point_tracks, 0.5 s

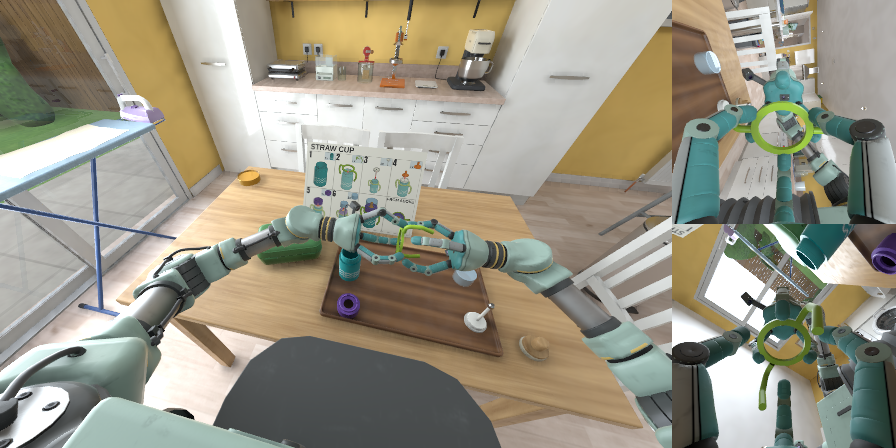R 177 43 514, -98 -15 15, -21 76 -61, 86, tips 0 -51 146, 44 26 147, -44 26 147. L 143 37 519, 98 15 -15, 8 -92 -37, 66, tips 0 39 146, 37 -21 147, -36 -20 146. Base. Camera 608, 0 -73 -69
0: (467.8, 250.5, 0.496)
1: (411.9, 224.2, 0.547)
2: (412.1, 262.1, 0.482)
3: (0.000, -0.051, 0.146)
4: (0.044, 0.026, 0.147)
5: (-0.044, 0.026, 0.147)
10: (345.9, 231.0, 0.537)
11: (400.5, 221.9, 0.503)
12: (393.5, 255.3, 0.535)
13: (0.000, 0.039, 0.146)
14: (0.037, -0.021, 0.147)
15: (-0.036, -0.020, 0.146)
base: (0.000, 0.000, 0.000)

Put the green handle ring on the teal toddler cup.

0: (519.2, 247.9, 0.449)
1: (449.5, 239.9, 0.542)
2: (456.8, 275.1, 0.463)
5: (-0.045, 0.026, 0.146)
10: (328.0, 202.1, 0.504)
11: (379.2, 216.1, 0.525)
12: (362.1, 240.8, 0.537)
13: (0.000, 0.030, 0.145)
14: (0.025, -0.014, 0.144)
15: (-0.025, -0.014, 0.144)
